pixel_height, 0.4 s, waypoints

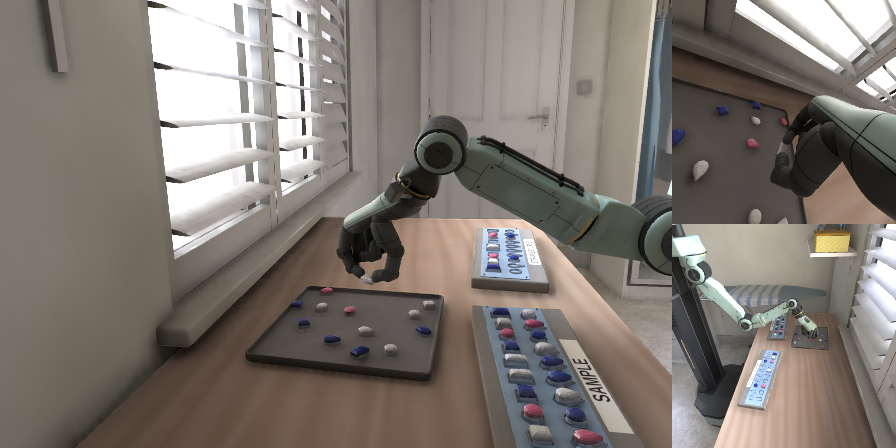R 48 281 798, -1 100 0, -72 -1 70, 8, tips 22 36 129, 24 74 131, 8 52 81, -13 50 71. Base. Camera 333, -1 22 97, 100 3 0

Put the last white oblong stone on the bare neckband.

R421260052499483499497t500502499i500496498m500500500r500500500 B500500500
